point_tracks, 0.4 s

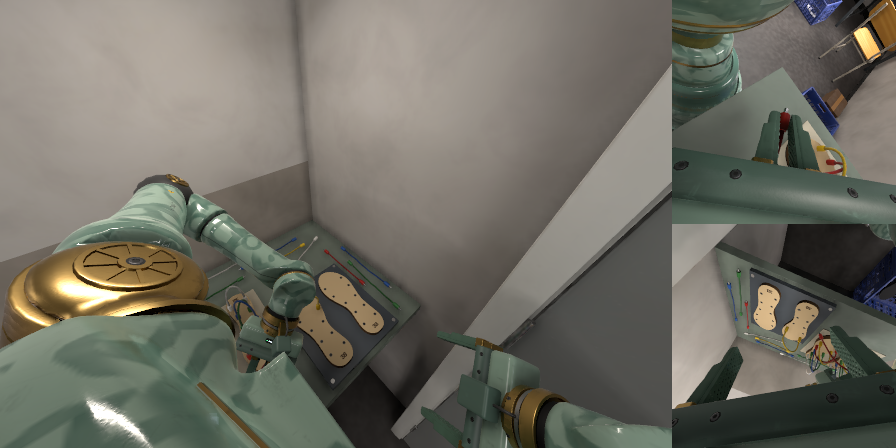R 161 233 347, -31 23 92, -38 86 -34, 100. L -158 308 409, -38 92 -10, -92 -38 -6, 11. Base. Head 46 39. Camera 631, 0 -78 -63
0: (522.7, 417.4, 0.237)
1: (446.6, 333.6, 0.368)
2: (429.8, 418.3, 0.327)
10: (275.1, 327.8, 0.421)
11: (240.5, 388.5, 0.408)
12: (256.6, 394.3, 0.410)
base: (0.000, 0.000, 0.000)
head: (0.799, 0.682)

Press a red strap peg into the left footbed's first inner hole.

0: (522.8, 417.3, 0.237)
1: (446.7, 333.6, 0.368)
2: (429.9, 418.3, 0.327)
10: (281.7, 280.2, 0.434)
11: (269.5, 346.4, 0.415)
12: (279.3, 343.9, 0.428)
